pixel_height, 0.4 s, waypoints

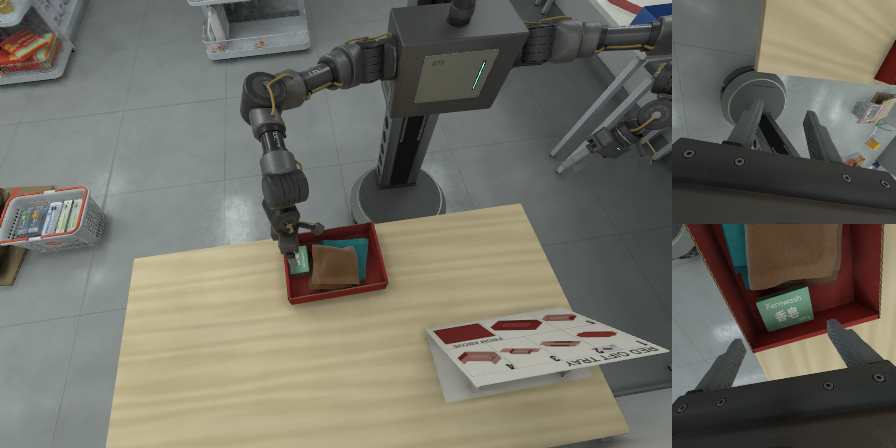R -144 861 368, 0 100 -1, 9 -1 -100, 99. L 683 774 580, -46 88 -7, -87 -47 -13, 50. Base. Camera 995, -2 89 45, 100 2 0

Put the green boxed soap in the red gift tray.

R282226187501526500500 L572165221 B500500500
